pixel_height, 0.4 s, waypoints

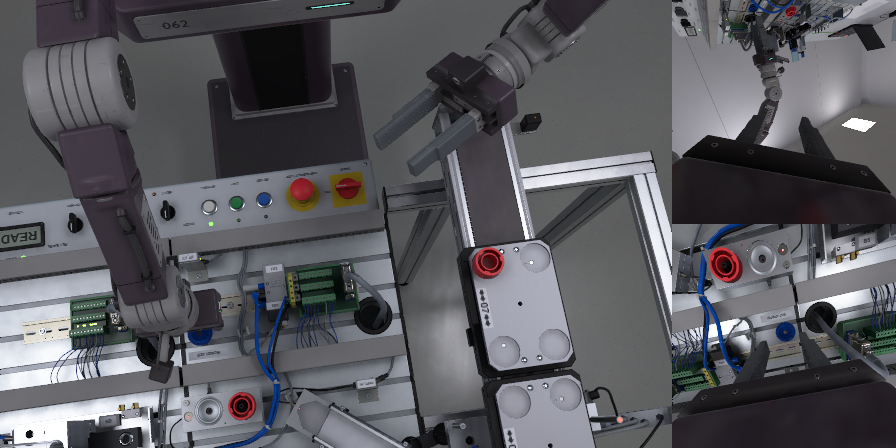R -216 1057 133, -1 100 0, -99 -1 -15, 53. L 78 800 315, -76 0 -65, 59 -42 -69, 54. Camera 1114, 0 96 27, 100 0 0

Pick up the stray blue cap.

R197332010500500500500 L400150314
